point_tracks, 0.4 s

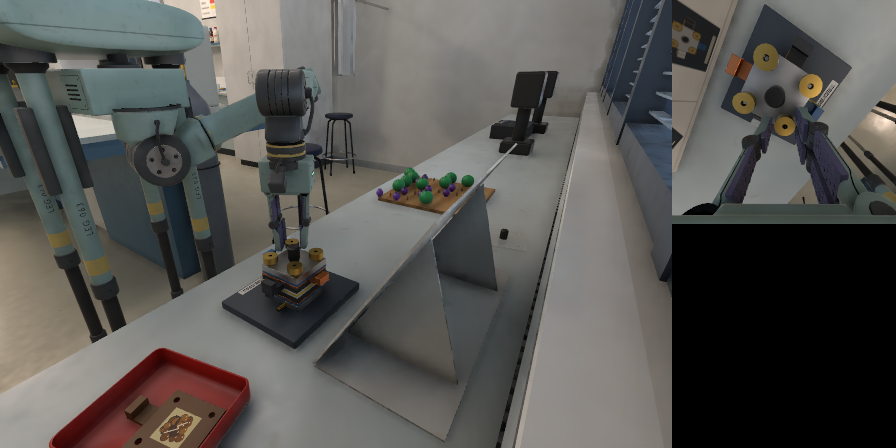R -80 25 606, 1 91 41, -100 -3 7, 30. Base. Camera 386, -1 -91 -42
0: (286.8, 172.6, 0.556)
1: (304.6, 236.8, 0.604)
2: (277.9, 236.0, 0.608)
base: (0.000, 0.000, 0.000)

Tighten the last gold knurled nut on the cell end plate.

0: (286.4, 172.3, 0.557)
1: (301.8, 233.9, 0.614)
2: (280.1, 238.5, 0.598)
